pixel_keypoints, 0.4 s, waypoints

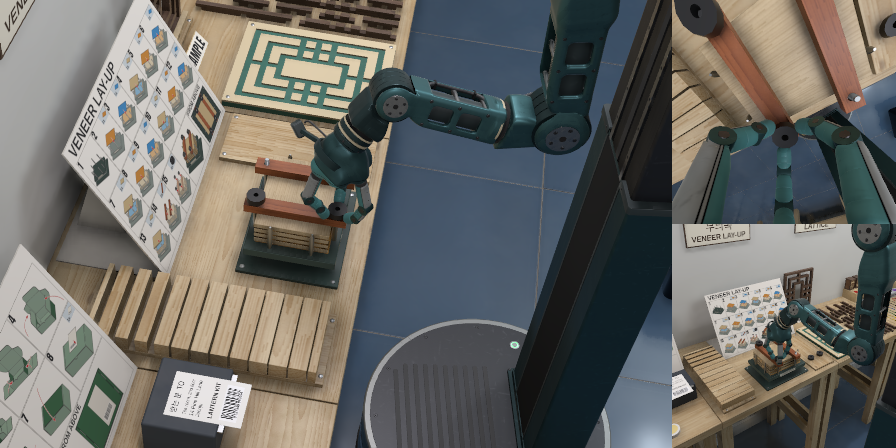R 1 -26 1829, -7 66 75, 94 -22 28, 30, tips 0 -21 152, 21 12 153, -21 12 151. Base. Camera 1487, 7 -66 -75

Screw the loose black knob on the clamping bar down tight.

R505398500484481499516470500t500494500i503502499m498501500 B500500500
